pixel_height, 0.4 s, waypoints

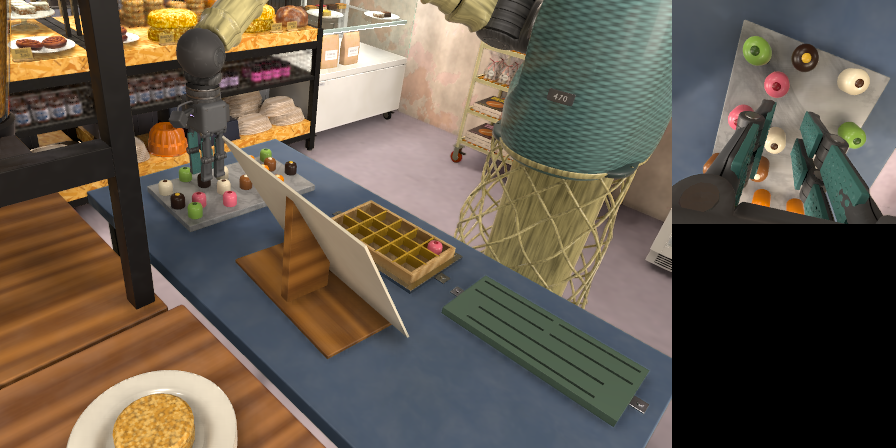R -219 498 951, 1 100 0, -70 1 71, 28. Camera 586, 5 54 84, 100 -10 0

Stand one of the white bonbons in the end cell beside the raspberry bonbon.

R166165081500500501500
